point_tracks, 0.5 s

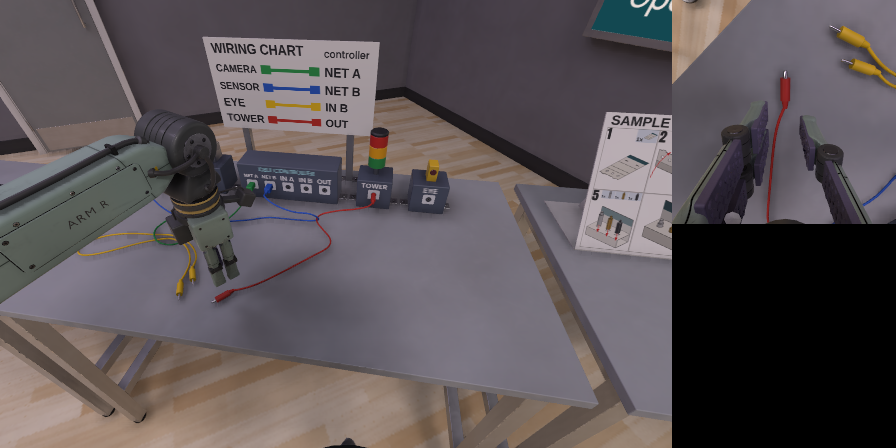R -208 77 547, -5 72 69, -64 -55 53, 27. Base. Camera 505, 0 -76 -65
0: (202.2, 216.5, 0.464)
1: (225.2, 274.0, 0.534)
2: (213.7, 257.6, 0.560)
base: (0.000, 0.000, 0.000)

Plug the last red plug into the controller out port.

0: (209.4, 239.8, 0.501)
1: (228.9, 289.1, 0.574)
2: (220.0, 276.1, 0.594)
